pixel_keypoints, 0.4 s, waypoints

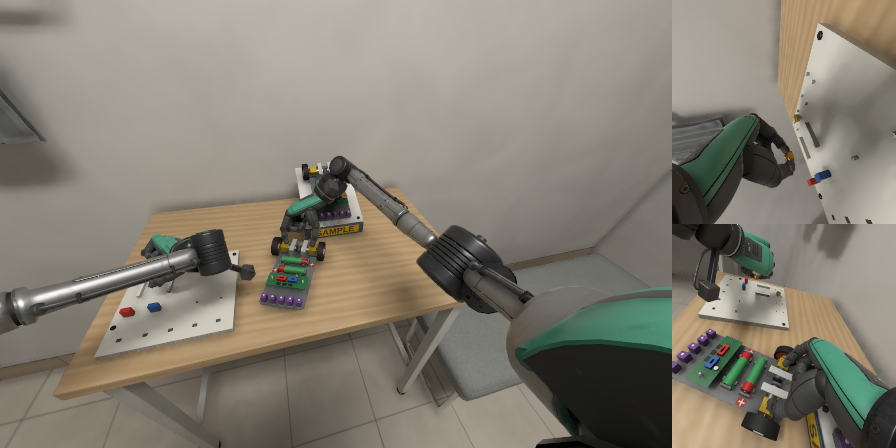R -99 45 644, -8 94 33, -99 -11 7, 36, tips 16 12 125, 15 82 126, 6 43 75, -10 40 66, -21 39 59. L -384 113 508, -76 64 16, 37 62 -69, 4, tips 15 -33 124, 16 -60 125, 7 -44 65, -10 -41 57, -22 -41 52. Base. Head -24 34. Camera 1346, 4 -78 -63

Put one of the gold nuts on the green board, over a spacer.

R464460502475526501452522502t499500500i500500500m500500500r500501500l500500500 L345508445319572487321563480t501495499i500504499m500500501r500499501l500500500 B500500500 E501500
